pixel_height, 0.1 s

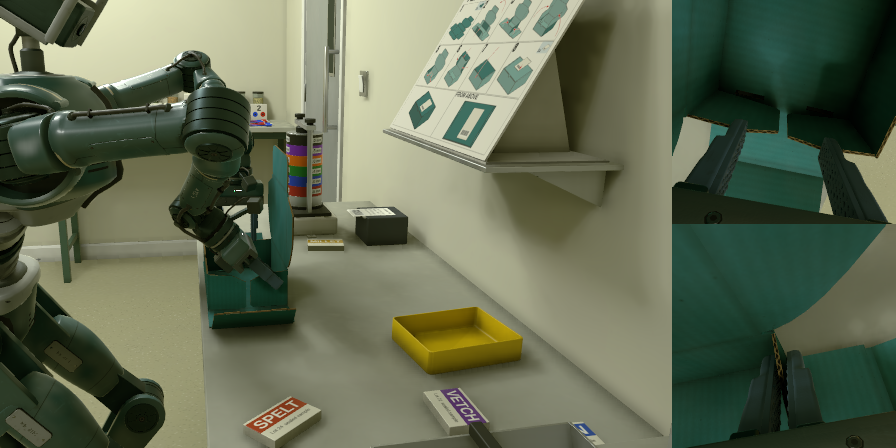R -107 407 1116, 69 70 16, 24 -1 -97, 7. L -209 382 1329, 0 100 0, -97 0 -24, 59. Base. Camera 464, 1 26 97, 100 -2 0

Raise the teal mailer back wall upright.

R274279057500500500513 L237237077500500501501 B500500500
